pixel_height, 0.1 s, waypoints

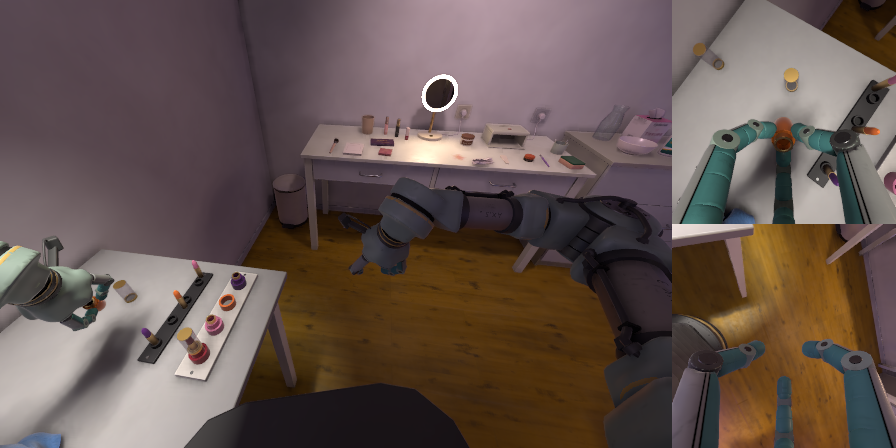R 82 436 394, -12 92 38, 83 -11 54, 49, tips 0 -33 146, 28 16 146, -28 17 146. L -504 460 303, -28 87 40, 59 -17 79, 20, tips 0 17 145, 16 -9 146, -15 -9 146. Base. Camera 586, 0 63 77, 100 0 0

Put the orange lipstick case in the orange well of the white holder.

R371261150500500500501t500500500i501500500m499500500 L124294129503503494486t500477487i470516478m528517479 B500500499
